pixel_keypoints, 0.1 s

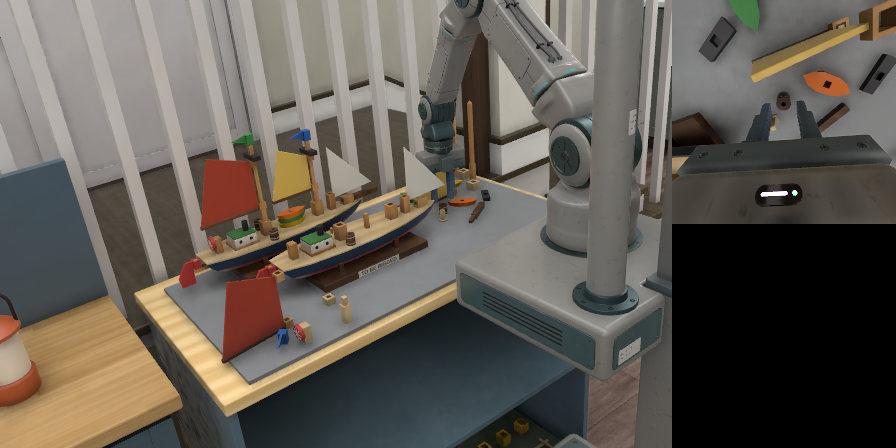R 266 -69 1605, 13 90 42, 94 -24 24, 33. Base. Camera 703, -13 -90 -42

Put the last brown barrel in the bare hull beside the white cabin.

R602390501 B500500500
